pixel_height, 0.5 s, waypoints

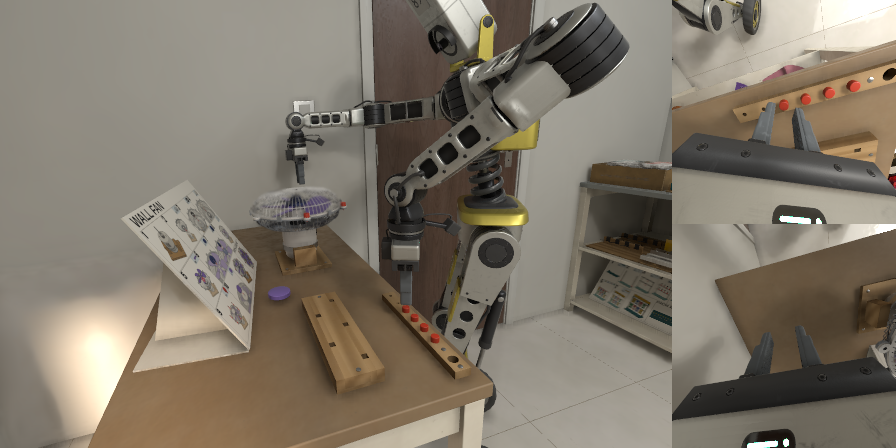R -141 174 1211, 1 100 0, 29 0 -96, 32. L 118 319 581, 0 100 0, -23 0 -97, 25. Base. Camera 371, -2 28 96, 100 6 0

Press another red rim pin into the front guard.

L405304028500499500500 B500500500
